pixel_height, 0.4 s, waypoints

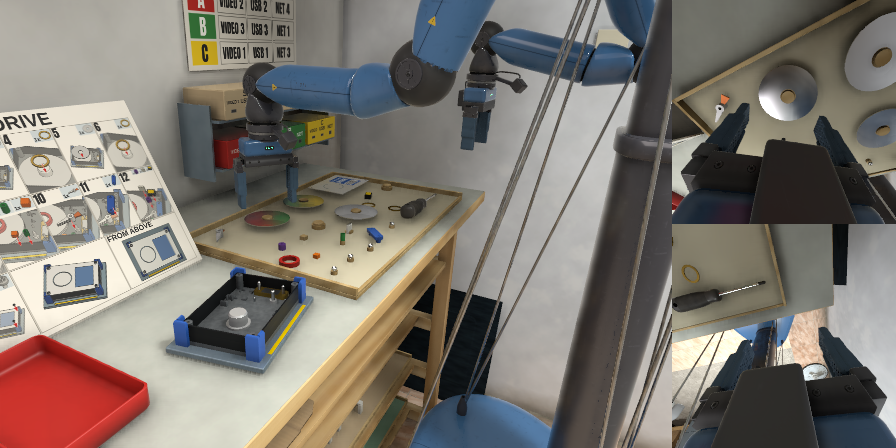R 331 207 1103, 0 100 0, 54 0 84, 94. L -134 293 904, 0 100 0, 90 0 43, 94. Base. Camera 360, 1 36 93, 100 -2 0

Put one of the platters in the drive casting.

R473140152 L266214025501519500500 B500500500
